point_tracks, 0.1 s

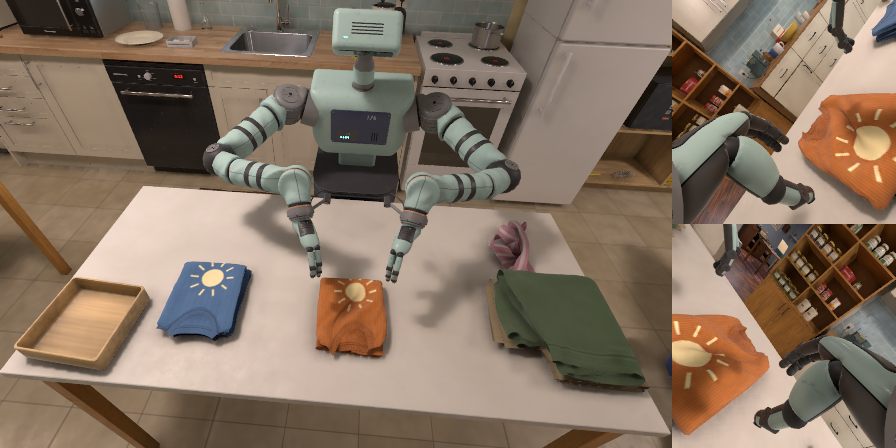R -55 99 846, 3 85 52, 25 50 -83, 56, tips 12 6 105, 18 74 105, 3 74 105. L 140 110 840, -11 84 53, 35 -47 81, 56, tips 13 -5 105, 18 -74 105, 3 -73 105. Base. Camera 1610, 2 -72 -70
0: (308.9, 221.5, 0.783)
1: (309.5, 254.5, 0.877)
2: (315.4, 273.0, 0.815)
3: (0.012, 0.006, 0.105)
4: (0.018, 0.074, 0.105)
5: (0.003, 0.074, 0.105)
10: (403.3, 226.9, 0.777)
11: (396.0, 259.7, 0.871)
12: (389.4, 277.5, 0.810)
13: (0.013, -0.005, 0.105)
14: (0.018, -0.074, 0.105)
15: (0.003, -0.073, 0.105)
base: (0.000, 0.000, 0.000)

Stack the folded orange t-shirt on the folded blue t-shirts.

0: (318.0, 221.8, 0.801)
1: (317.4, 252.2, 0.899)
2: (323.8, 271.3, 0.838)
3: (0.012, 0.005, 0.105)
10: (393.2, 225.5, 0.798)
11: (387.9, 255.9, 0.895)
12: (381.1, 274.3, 0.835)
15: (0.003, -0.074, 0.105)
